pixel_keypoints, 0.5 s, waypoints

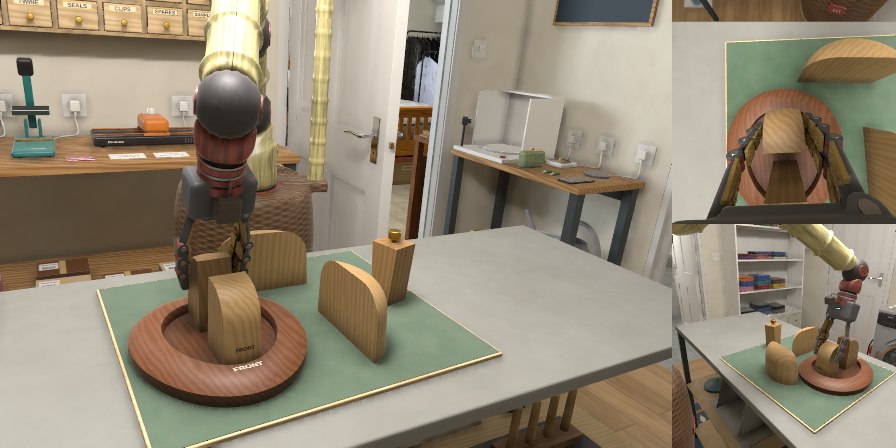R -190 73 828, -21 79 57, 87 -11 48, 64. Base. Camera 453, 6 -95 -32

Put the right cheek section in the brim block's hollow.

R401395526361505502410488529 B500500500
